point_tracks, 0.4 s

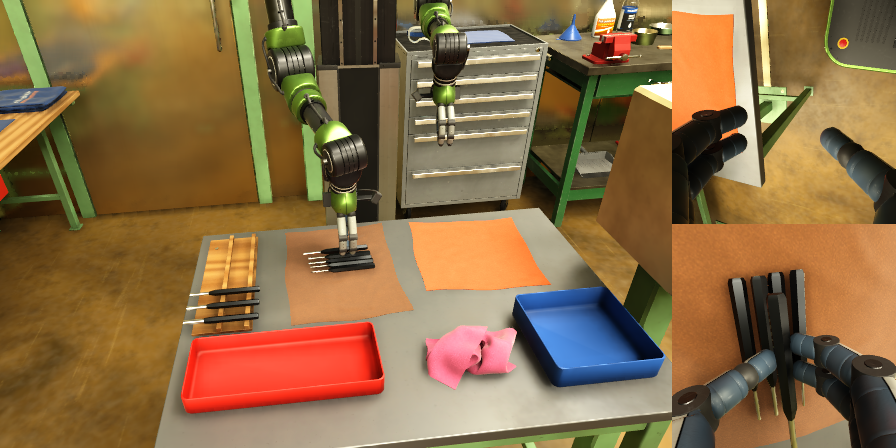R 24 53 1141, 7 95 31, 12 30 -95, 8, tips 0 -13 144, 12 12 147, -12 12 146. L 288 -230 1338, 3 97 24, 4 -24 97, 55, tips 0 37 146, 12 -36 147, -12 -36 147. Base. Camera 1560, -4 -84 -54
0: (342.3, 195.6, 1.104)
1: (344.7, 244.0, 1.154)
2: (346.3, 248.2, 1.127)
3: (0.000, -0.013, 0.144)
4: (0.012, 0.012, 0.147)
5: (-0.012, 0.012, 0.146)
10: (442.8, 91.5, 1.310)
11: (439.6, 136.5, 1.375)
12: (444.3, 138.6, 1.302)
13: (0.000, 0.037, 0.146)
14: (0.012, -0.036, 0.147)
15: (-0.012, -0.036, 0.147)
base: (0.000, 0.000, 0.000)

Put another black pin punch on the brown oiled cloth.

0: (347.1, 202.5, 1.103)
1: (349.2, 249.3, 1.159)
2: (350.5, 252.9, 1.140)
3: (0.000, 0.000, 0.139)
4: (0.012, 0.000, 0.141)
5: (-0.012, 0.000, 0.142)
10: (442.7, 91.5, 1.310)
11: (439.5, 136.5, 1.375)
12: (444.3, 138.6, 1.302)
